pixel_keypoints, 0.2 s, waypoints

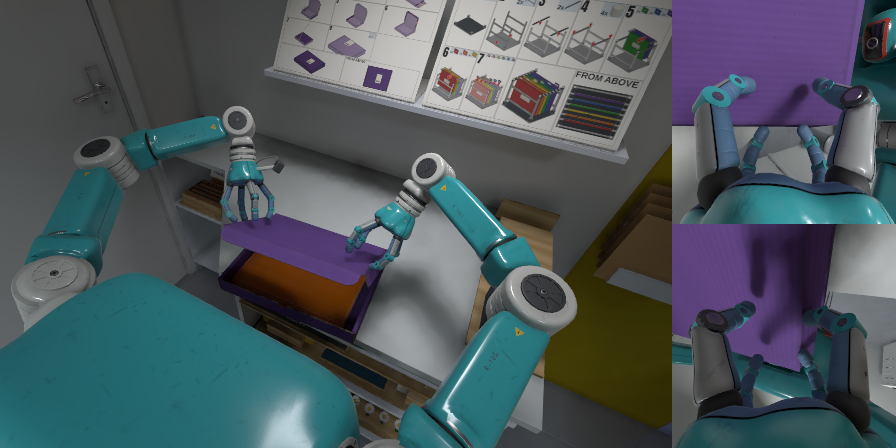R 66 68 712, -59 77 23, 30 48 -82, 67, tips 0 -47 123, 34 0 122, 0 33 122, -47 0 123. L -203 -17 786, 9 100 3, 51 -2 -86, 69, tips 0 47 123, 47 0 123, 0 -35 122, -32 0 122. Base. Camera 678, 6 -74 -67

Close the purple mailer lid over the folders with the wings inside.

R562481503519531494532561513t500500500i483500495m500491499r500500500 L409414498420489505411492489i500500500m500518494r511500496 B500500500
